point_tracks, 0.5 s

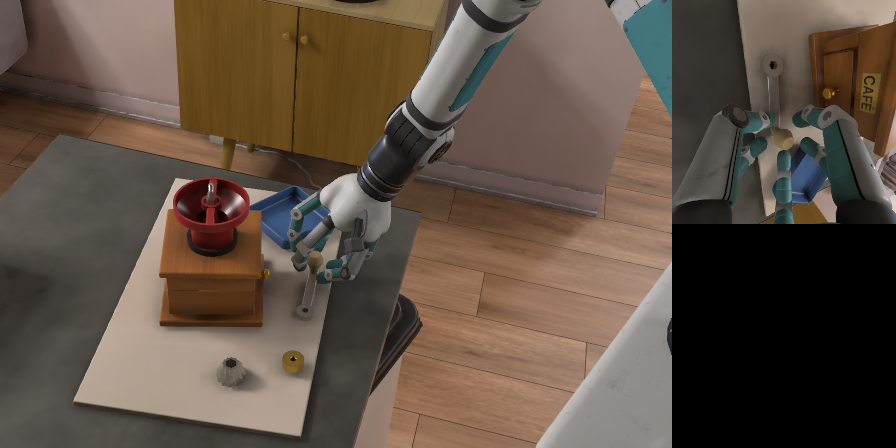R -29 48 1226, -53 66 53, -40 -75 52, 44, tips 0 -30 147, 29 -9 146, 17 24 146, -18 24 146, -28 -9 146. Camera 868, 7 -76 -65
0: (361.3, 200.3, 1.162)
1: (323.8, 275.0, 1.209)
2: (306.1, 239.9, 1.243)
3: (0.000, -0.030, 0.147)
4: (0.029, -0.009, 0.146)
5: (0.017, 0.024, 0.146)
6: (-0.018, 0.024, 0.146)
7: (-0.028, -0.009, 0.146)

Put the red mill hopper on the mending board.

0: (360.6, 169.1, 1.127)
1: (329.3, 256.6, 1.168)
2: (302.0, 205.4, 1.218)
3: (0.000, -0.047, 0.147)
4: (0.045, -0.015, 0.147)
5: (0.028, 0.038, 0.146)
6: (-0.028, 0.038, 0.146)
7: (-0.044, -0.014, 0.146)
